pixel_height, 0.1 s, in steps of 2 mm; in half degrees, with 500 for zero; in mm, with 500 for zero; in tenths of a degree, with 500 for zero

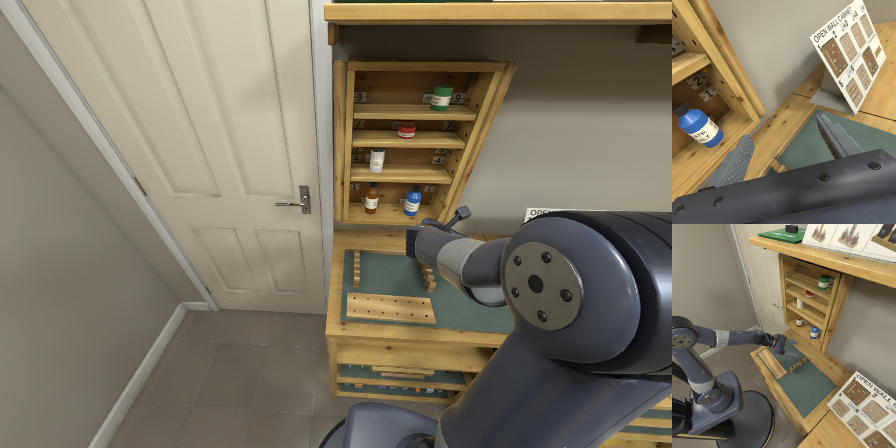R 338 439 479, 67 42 61, 68 0 -74, 79. Base. Camera 1563, 0 65 76, 100 0 0

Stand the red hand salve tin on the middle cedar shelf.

R452231562500500500500 B500500500
